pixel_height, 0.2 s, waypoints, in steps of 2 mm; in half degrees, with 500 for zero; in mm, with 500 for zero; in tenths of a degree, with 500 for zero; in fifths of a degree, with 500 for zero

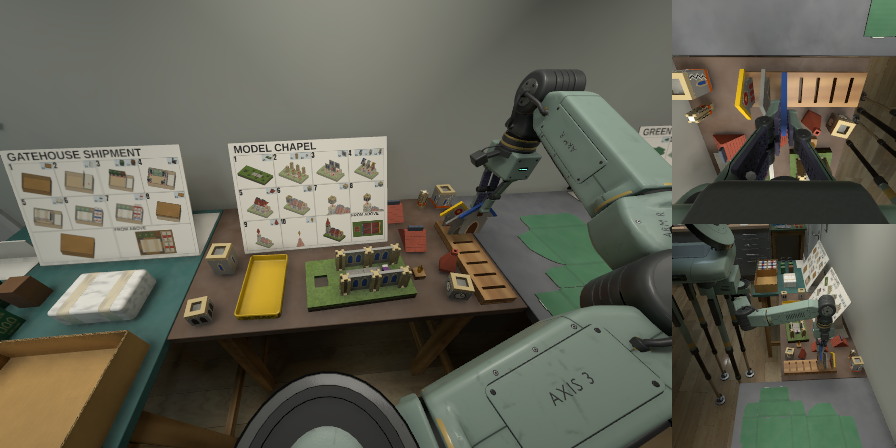R 368 342 442, 0 100 0, 9 0 -100, 6. Base. Head -5 43. Camera 1344, 0 68 73, 100 0 0

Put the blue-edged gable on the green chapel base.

R491186527500499500494 B500500500
